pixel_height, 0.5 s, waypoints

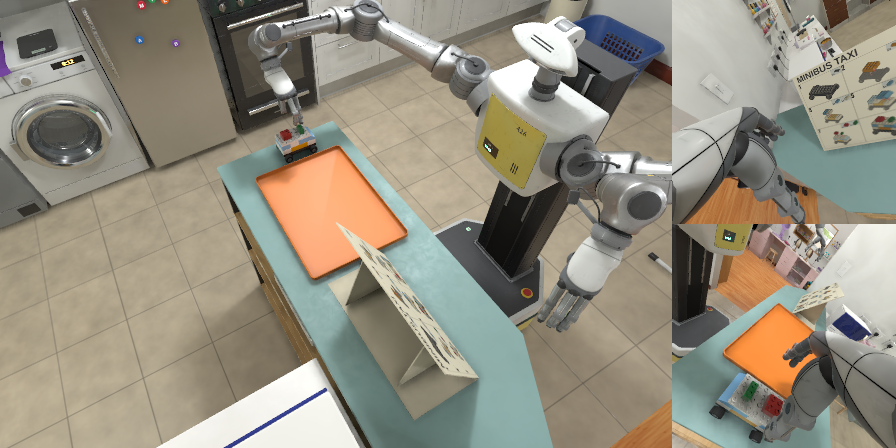R -196 916 1180, 0 100 -1, 49 0 -87, 97, tips 10 -4 134, 25 111 135, 7 106 135, -11 43 71. L 409 798 412, 0 100 0, 60 0 80, 104, tips 9 10 133, 25 -112 135, 6 -113 135, -11 -113 131. Base. Camera 1089, -4 79 61, 100 5 0

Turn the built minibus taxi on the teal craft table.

R289110175500500499499t500500500i500500500m500500500r500500500 L557295291 B500500500
